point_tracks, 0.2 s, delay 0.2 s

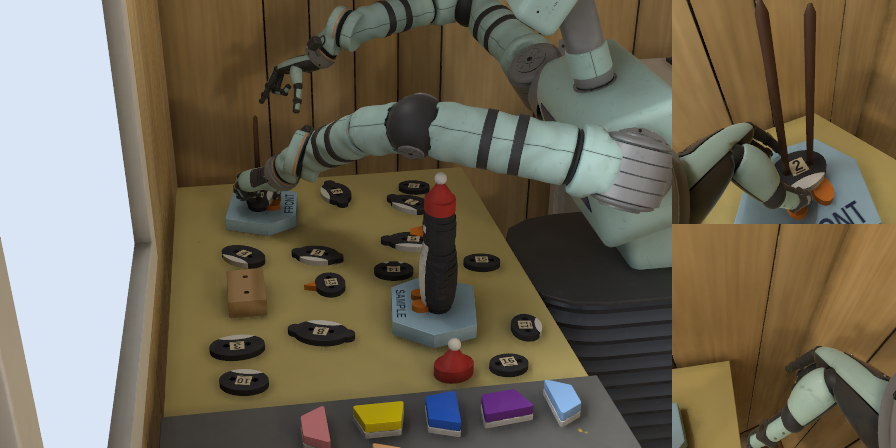R -115 -242 1932, -31 95 6, -76 -28 59, 57, tips 13 -8 104, 13 86 105, 5 37 62. L -146 -51 1783, 1 41 91, 100 -2 0, 34, tips 14 -6 105, 13 -67 105, 5 -38 52. Base. Camera 805, -2 -89 -45
0: (296.0, 45.0, 1.925)
1: (291.9, 106.4, 1.909)
2: (264.2, 98.5, 1.955)
3: (0.013, -0.008, 0.104)
4: (0.013, 0.086, 0.105)
5: (0.005, 0.037, 0.062)
10: (250.4, 165.5, 1.674)
11: (270.9, 195.2, 1.783)
12: (242.1, 195.9, 1.783)
13: (0.014, -0.006, 0.105)
14: (0.013, -0.067, 0.105)
15: (0.005, -0.038, 0.052)
base: (0.000, 0.000, 0.000)

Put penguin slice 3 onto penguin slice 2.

0: (296.1, 45.0, 1.925)
1: (291.9, 106.4, 1.909)
2: (264.2, 98.5, 1.955)
3: (0.013, -0.009, 0.104)
4: (0.013, 0.087, 0.104)
10: (248.2, 159.9, 1.621)
11: (274.8, 190.6, 1.731)
12: (233.7, 191.8, 1.730)
13: (0.012, 0.007, 0.105)
14: (0.013, -0.084, 0.105)
15: (0.005, -0.036, 0.059)
